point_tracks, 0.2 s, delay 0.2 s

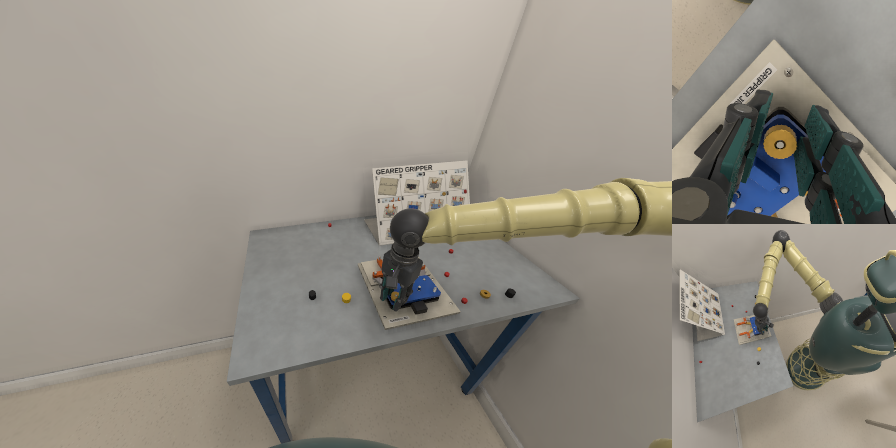R 161 200 619, -1 82 57, -66 -43 62, 32. Base. Camera 577, 0 -82 -57
0: (400.6, 264.0, 0.551)
1: (401.0, 301.3, 0.603)
2: (385.6, 289.5, 0.635)
base: (0.000, 0.000, 0.000)

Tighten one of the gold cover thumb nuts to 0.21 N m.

0: (404.4, 265.5, 0.548)
1: (406.2, 296.9, 0.616)
2: (387.2, 296.5, 0.616)
